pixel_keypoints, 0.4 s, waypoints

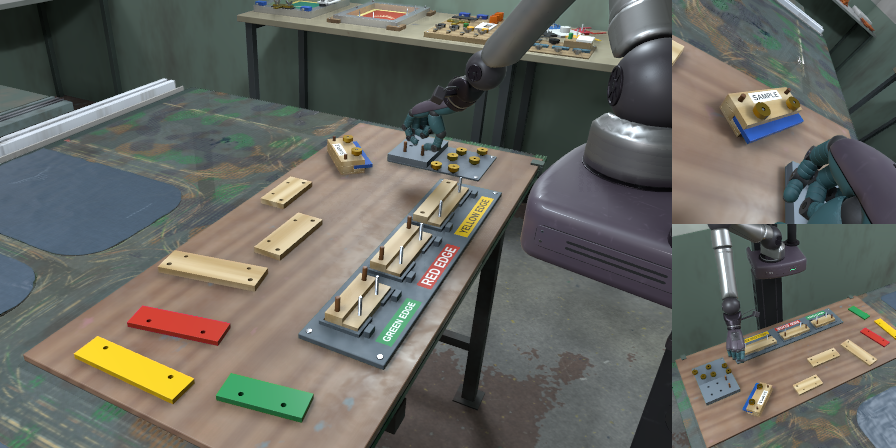R 187 -166 1350, -6 84 54, -68 -43 59, 9, tips 18 30 107, 18 64 108, 7 44 74, -10 40 66, -21 39 60. Base. Camera 602, 1 -87 -50

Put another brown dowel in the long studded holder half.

R593306571591383566582374570t500500500i500500500m500500500r500500500l500500500 B500500500
